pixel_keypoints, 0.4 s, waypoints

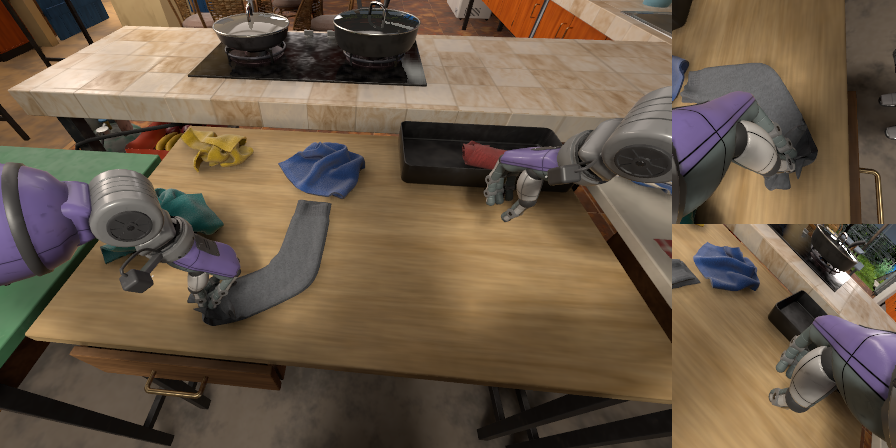R 277 -30 496, 1 66 75, -20 -73 65, 22, tips 15 28 124, 21 65 125, 4 65 125, -13 66 122. L -213 129 501, -33 75 57, -81 8 -58, 0, tips 14 -37 126, 22 -49 125, 4 -51 126, -13 -47 122. Base. Head 0 49. Camera 1305, 0 -66 -75

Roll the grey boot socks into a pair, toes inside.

R699380500671487497655458503t500500500i500501500m500500500r500500500 L390536513370611500383608502t503479493i498511496m500506497 B500500500 E500500
